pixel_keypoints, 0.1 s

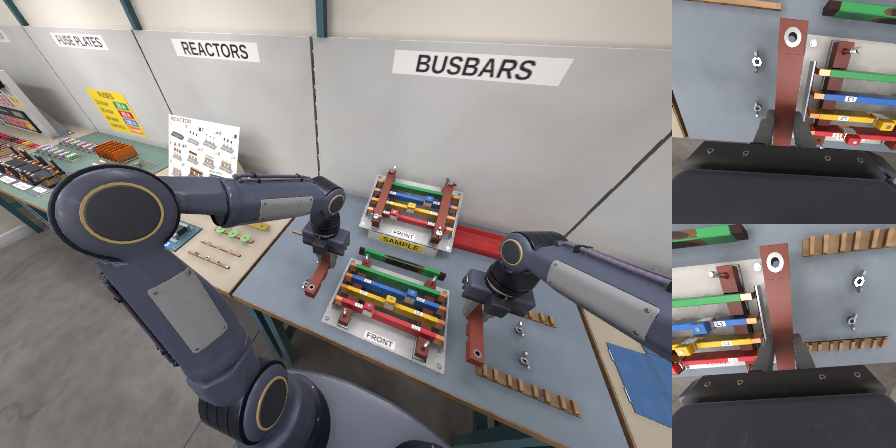R 324 207 520, 0 72 69, 92 27 -28, 26. L -25 103 625, 0 72 69, 92 27 -28, 26. Base. Camera 617, 0 -72 -69

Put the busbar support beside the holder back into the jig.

R648581510621621501630626515 L501513482504560490497557479 B500500500
